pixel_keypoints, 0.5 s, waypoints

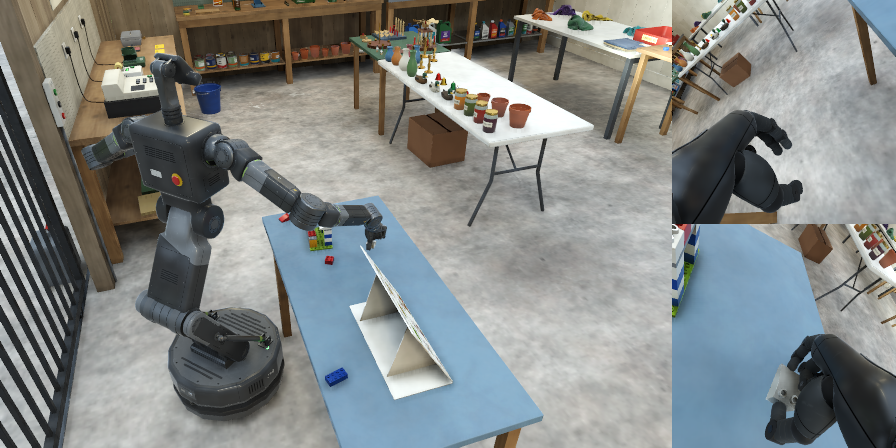R 141 86 1995, 0 87 50, 29 -47 83, 27, tips 16 19 107, 16 76 108, 6 45 63, -10 43 56, -22 42 51. L -647 -256 2357, 3 83 56, -82 34 -46, 41, tips 15 -19 124, 24 -74 125, 6 -75 125, -10 -40 66, -21 -39 60. Base. Camera 1260, -3 -83 -56

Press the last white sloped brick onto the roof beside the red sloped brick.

R517471515519512518516507511t501515496i502484495m500499500r500500500l500500500 L358383500356421499370414501t500500500i500499500m500500500r500500499l501500500 B500500500
